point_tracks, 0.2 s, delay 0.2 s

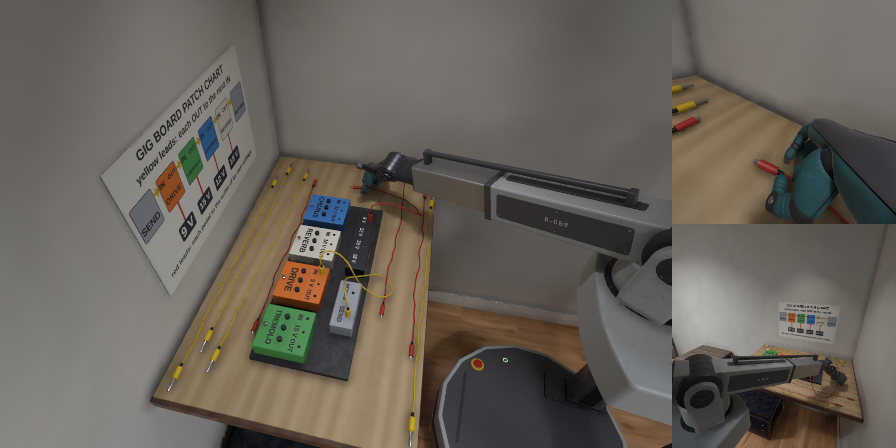R 93 -130 1341, -37 61 70, 12 -72 68, 8, tips 17 28 104, 18 67 105, 6 36 87, -8 31 79, -18 32 71. Base. Camera 902, -1 -69 -72
0: (377.3, 160.6, 1.257)
1: (361.5, 188.1, 1.332)
2: (362.1, 182.8, 1.351)
3: (0.017, 0.028, 0.104)
4: (0.018, 0.067, 0.105)
5: (0.006, 0.036, 0.087)
6: (-0.008, 0.031, 0.079)
7: (-0.018, 0.032, 0.071)
base: (0.000, 0.000, 0.000)

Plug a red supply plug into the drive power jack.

0: (376.1, 161.3, 1.258)
1: (360.3, 188.8, 1.333)
2: (361.0, 183.5, 1.352)
3: (0.016, 0.028, 0.104)
5: (0.006, 0.037, 0.087)
6: (-0.009, 0.031, 0.078)
7: (-0.017, 0.032, 0.071)
